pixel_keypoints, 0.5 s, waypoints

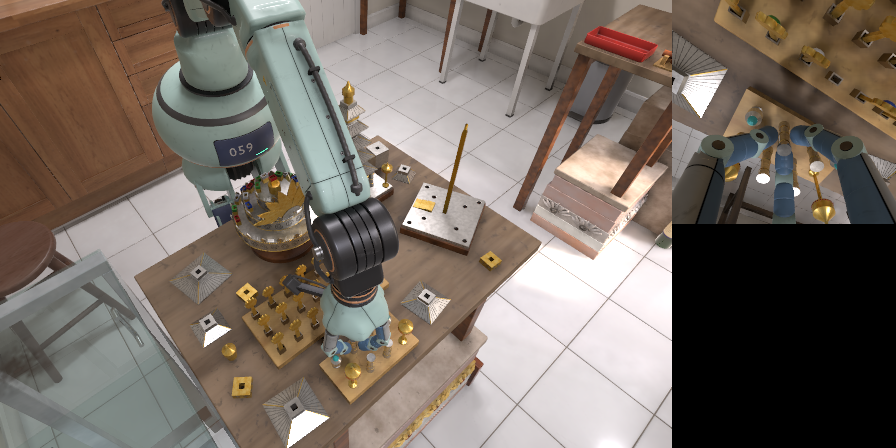R 27 180 636, 3 65 76, 76 -51 41, 15, tips 0 -15 147, 13 8 147, -13 8 147. Base. Camera 655, -3 -65 -76

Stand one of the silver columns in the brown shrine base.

R517611500511676505521665496t500508498i490494496m510494496 B500500500
